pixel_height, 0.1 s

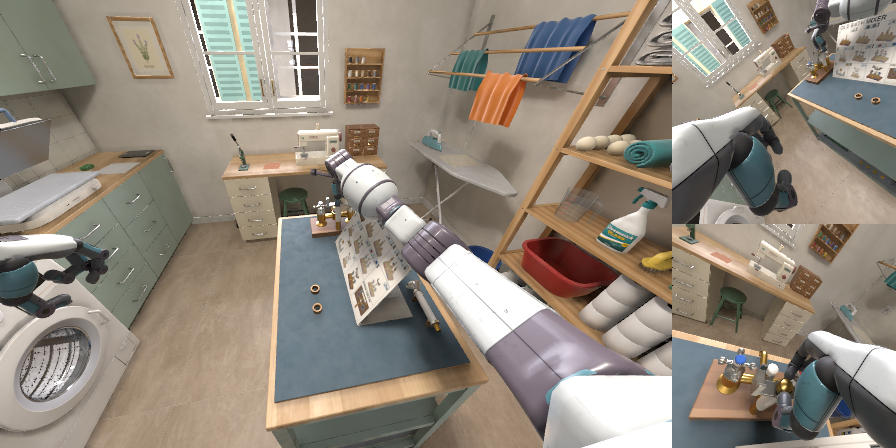R 16 518 874, -1 100 -1, 21 1 98, 10, tips 24 35 133, 26 78 133, 9 53 89. L -495 364 273, 0 100 -1, -12 -1 -99, 17, tips 24 -32 133, 25 -85 135, 8 -54 93. Base. Camera 707, 0 59 81, 100 0 0

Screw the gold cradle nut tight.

R338201189500490499501t500500499i500501500m500500500 L080291343500500500501t500499500i500500500m500500500 B500500500
